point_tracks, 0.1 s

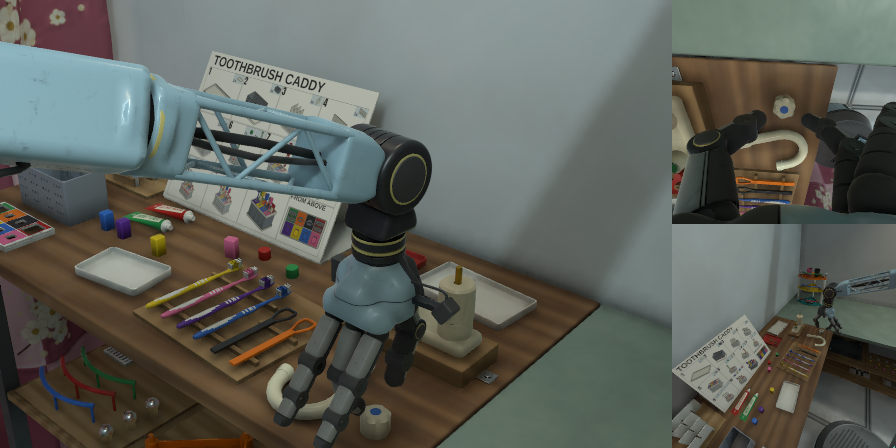R 47 191 1012, 0 90 43, -66 33 -67, 47, tips 0 -36 176, 30 124 158, 0 34 178, -30 123 158. Camera 683, 0 -90 -44
0: (376.5, 296.5, 0.960)
1: (392.2, 370.9, 1.035)
2: (356.4, 396.5, 0.990)
3: (0.000, -0.036, 0.176)
4: (0.030, 0.124, 0.158)
5: (0.000, 0.034, 0.178)
6: (-0.030, 0.123, 0.158)

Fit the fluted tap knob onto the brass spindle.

0: (376.0, 315.8, 0.971)
1: (391.7, 388.0, 1.046)
2: (355.9, 414.2, 1.000)
3: (0.000, -0.037, 0.176)
4: (0.030, 0.125, 0.157)
5: (0.000, 0.035, 0.178)
6: (-0.030, 0.125, 0.157)
